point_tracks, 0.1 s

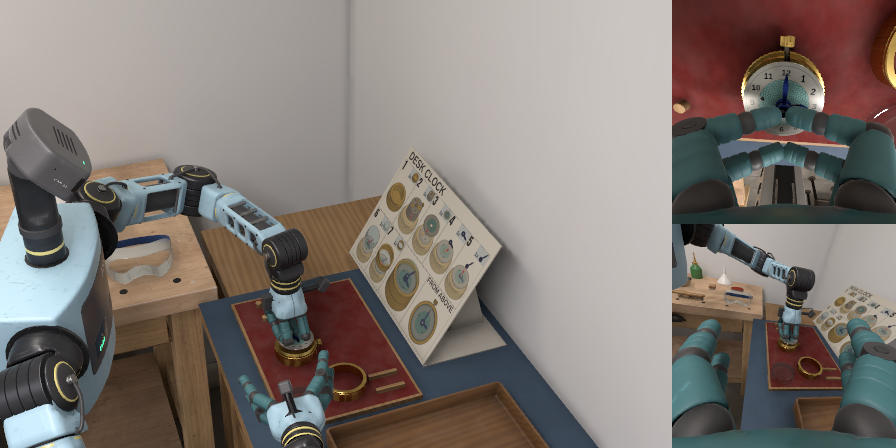R -77 245 1458, -19 -49 85, 96 -29 5, 112, tips 19 -66 131, 19 66 131, -19 66 131, -19 -66 131. L -98 232 1848, -1 83 55, 42 51 -75, 2, tips 19 9 108, 19 -10 109, -19 -7 108, -19 6 108. Base. Camera 1277, 0 -83 -56
0: (298.2, 428.6, 1.355)
1: (246.7, 389.9, 1.455)
2: (326.1, 365.0, 1.461)
3: (0.019, -0.066, 0.131)
4: (0.019, 0.066, 0.131)
5: (-0.019, 0.066, 0.131)
6: (-0.019, -0.066, 0.131)
10: (285.1, 290.8, 1.782)
11: (288.6, 341.2, 1.840)
12: (284.5, 334.6, 1.857)
13: (0.019, 0.009, 0.108)
14: (0.019, -0.010, 0.109)
15: (-0.019, -0.007, 0.108)
16: (-0.019, 0.006, 0.108)
base: (0.000, 0.000, 0.000)

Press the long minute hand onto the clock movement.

0: (298.4, 428.6, 1.355)
1: (246.9, 389.9, 1.455)
2: (326.3, 365.0, 1.461)
10: (285.2, 292.6, 1.784)
11: (288.5, 342.6, 1.843)
12: (284.7, 336.6, 1.858)
13: (0.019, 0.006, 0.107)
14: (0.019, -0.006, 0.106)
15: (-0.019, -0.005, 0.106)
16: (-0.019, 0.004, 0.106)
